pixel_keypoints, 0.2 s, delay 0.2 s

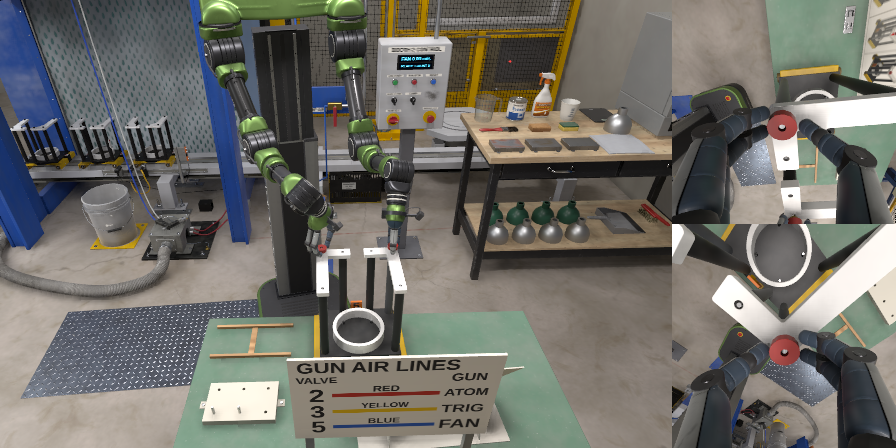R -44 75 1449, 1 83 56, -61 45 -65, 33, tips 0 -25 145, 12 24 147, -12 24 147. L 181 66 1452, 1 82 57, -15 57 -81, 32, tips 0 25 145, 12 -24 146, -12 -23 146. Base. Camera 1221, -2 -83 -56

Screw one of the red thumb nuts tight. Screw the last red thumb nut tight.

R484485500490526503480541497t500500500i500500500m500501500 L558483500556538497555521503t500501500i500499500m500499500 B500500500
